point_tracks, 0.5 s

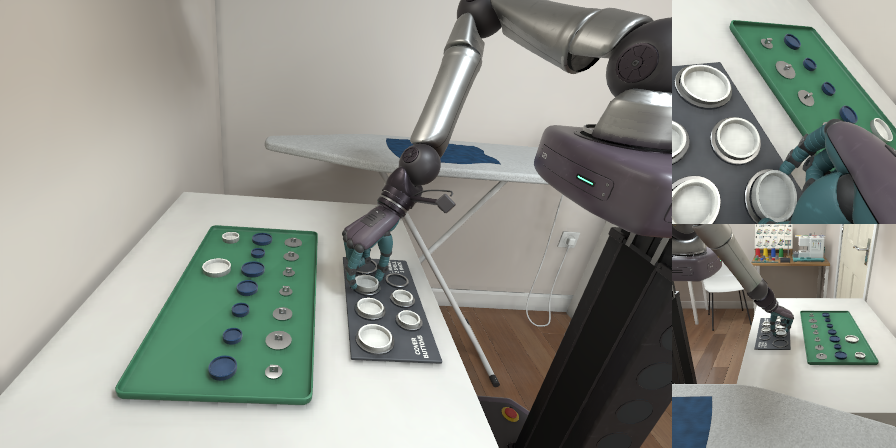R 56 104 721, -5 92 40, -85 17 -50, 29, tips 15 16 124, 15 75 125, 7 45 63, -10 43 56, -22 42 51. Camera 433, 8 -89 -44
0: (370.3, 219.8, 0.674)
1: (375.1, 275.0, 0.733)
2: (354.1, 281.3, 0.709)
3: (0.015, 0.016, 0.124)
4: (0.015, 0.075, 0.125)
5: (0.007, 0.045, 0.063)
6: (-0.010, 0.043, 0.056)
7: (-0.022, 0.042, 0.051)

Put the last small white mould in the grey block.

0: (346.2, 198.0, 0.680)
1: (353.4, 254.0, 0.742)
2: (329.4, 260.0, 0.714)
3: (0.015, 0.012, 0.124)
4: (0.015, 0.081, 0.125)
5: (0.007, 0.043, 0.073)
6: (-0.010, 0.041, 0.062)
7: (-0.021, 0.039, 0.058)
